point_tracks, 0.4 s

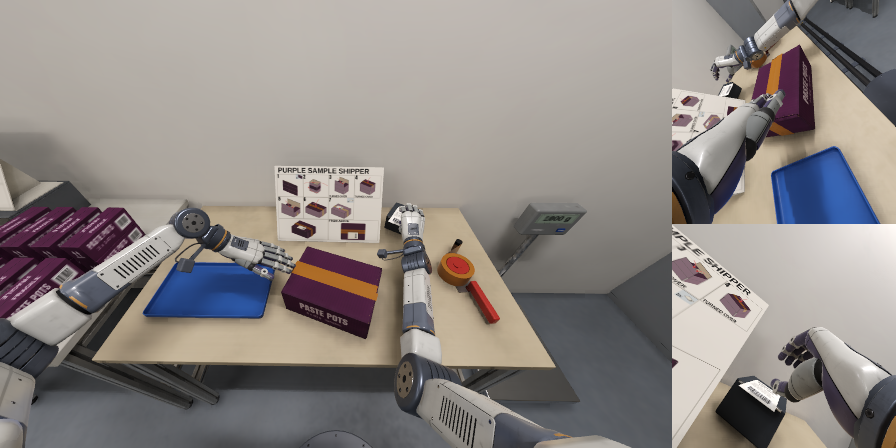R 246 -27 835, 8 -25 96, 4 -97 -26, 31, tips 15 24 125, 21 70 125, 4 70 126, -13 70 122, -28 73 109. L -228 146 639, 1 74 68, -100 6 -6, 29, tips 56 -104 74, 26 -143 97, 5 -153 102, -18 -145 97, -40 -123 85. Base. Head 0 43. Camera 688, 0 -73 -68
0: (408.7, 224.0, 0.719)
1: (400.3, 222.4, 0.842)
2: (401.9, 209.0, 0.828)
3: (0.015, 0.024, 0.125)
4: (0.021, 0.070, 0.125)
5: (0.004, 0.070, 0.126)
6: (-0.013, 0.070, 0.122)
7: (-0.028, 0.073, 0.109)
10: (243.2, 246.3, 0.558)
11: (246.4, 274.9, 0.638)
12: (263.9, 273.6, 0.640)
13: (0.056, -0.104, 0.074)
14: (0.026, -0.143, 0.097)
15: (0.005, -0.153, 0.102)
16: (-0.018, -0.145, 0.097)
17: (-0.040, -0.123, 0.085)
base: (0.000, 0.000, 0.000)
head: (0.000, 0.749)

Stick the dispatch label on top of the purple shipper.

0: (406.9, 229.1, 0.738)
1: (399.0, 226.1, 0.859)
2: (400.3, 214.6, 0.848)
3: (0.015, 0.030, 0.124)
4: (0.021, 0.067, 0.124)
5: (0.004, 0.068, 0.125)
6: (-0.013, 0.069, 0.122)
7: (-0.028, 0.071, 0.109)
10: (243.2, 246.2, 0.558)
11: (246.4, 274.9, 0.638)
12: (263.9, 273.6, 0.640)
15: (0.004, -0.152, 0.102)
16: (-0.018, -0.144, 0.097)
17: (-0.040, -0.122, 0.086)
head: (0.002, 0.749)
